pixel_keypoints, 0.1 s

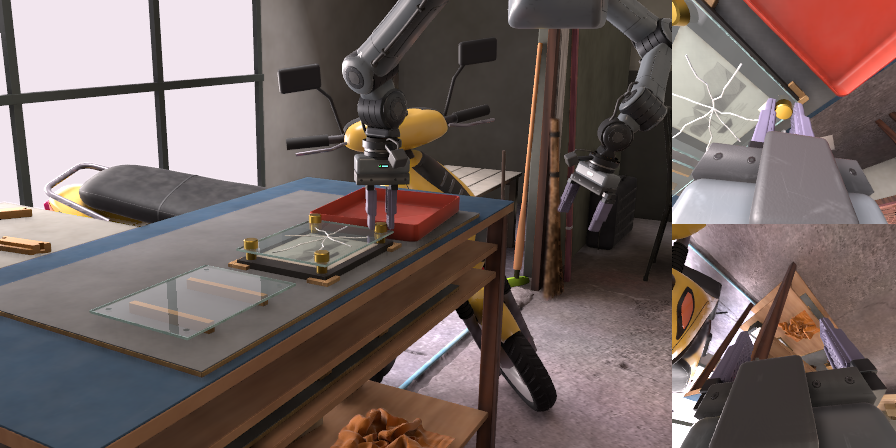R 578 -18 1751, -27 90 35, 43 44 -79, 94. L 82 -5 1356, 0 97 25, 100 -2 8, 24. Base. Camera 1260, 0 -97 -25

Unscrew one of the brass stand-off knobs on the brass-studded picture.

R761418500 L544399500548493503539496497 B500500500
